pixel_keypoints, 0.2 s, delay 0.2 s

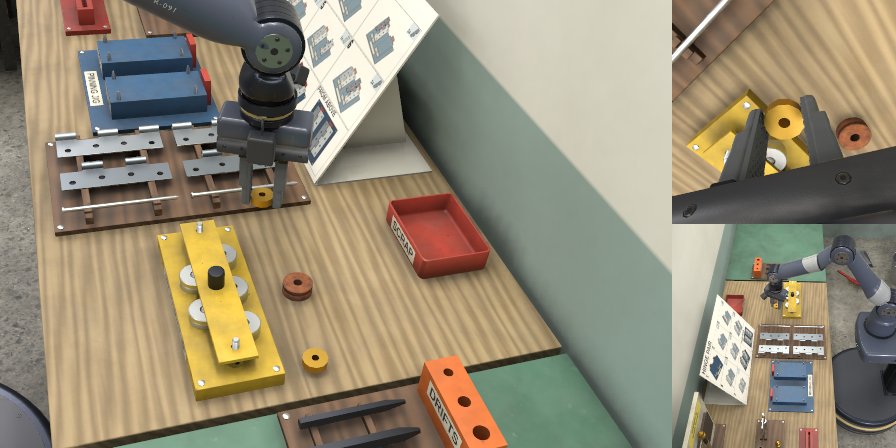R -95 -38 1034, -10 77 63, 99 13 0, 29. Base. Camera 719, 10 -77 -64

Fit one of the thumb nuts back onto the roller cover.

R391331470382458467396450478 B500500500
